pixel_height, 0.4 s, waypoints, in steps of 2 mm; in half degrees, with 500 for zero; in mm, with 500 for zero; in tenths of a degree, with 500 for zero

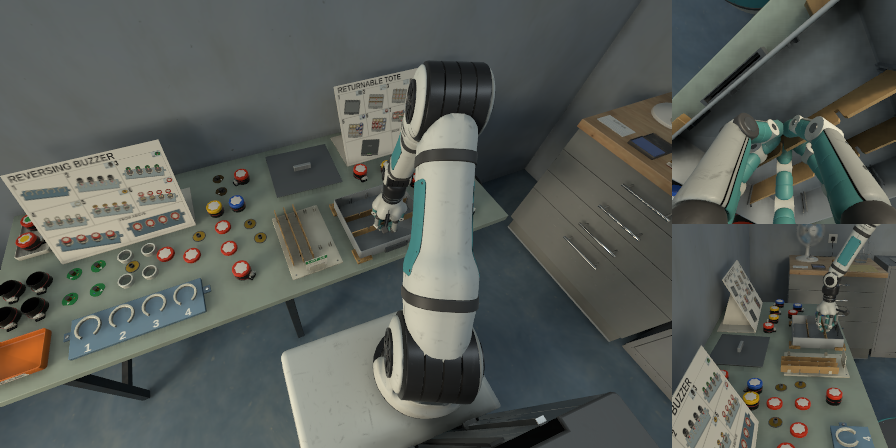R 167 847 597, 1 100 4, -36 -3 93, 10, tips 0 -13 145, 10 -5 146, 7 11 147, -8 11 146, -11 -5 146. Base. Camera 1687, 0 82 58, 100 0 0

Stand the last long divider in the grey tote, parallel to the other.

R384224419501500498490t500501499i498502498m499497498r502497498l503502498 B500500500
